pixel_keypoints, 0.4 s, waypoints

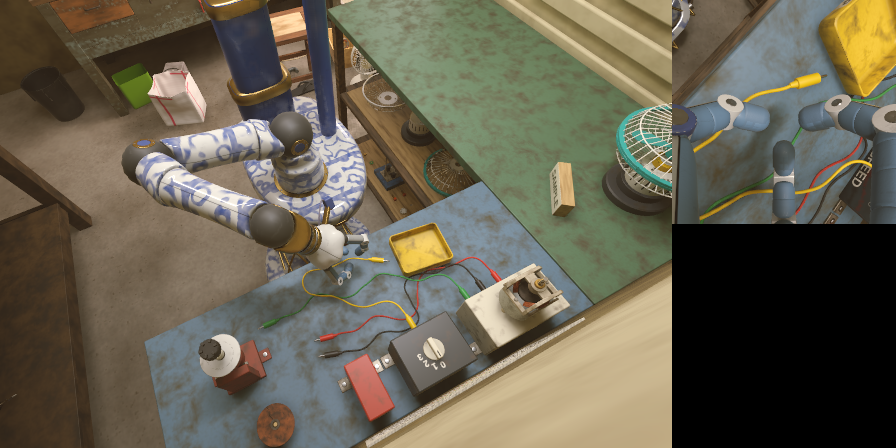R 37 74 796, 58 28 76, 62 46 -64, 26, tips 0 -21 133, 18 10 133, -18 10 133. Base. Camera 775, -7 -50 -86

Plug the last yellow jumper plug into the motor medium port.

R503525538527539531540559525t500500500i500500500m500500500
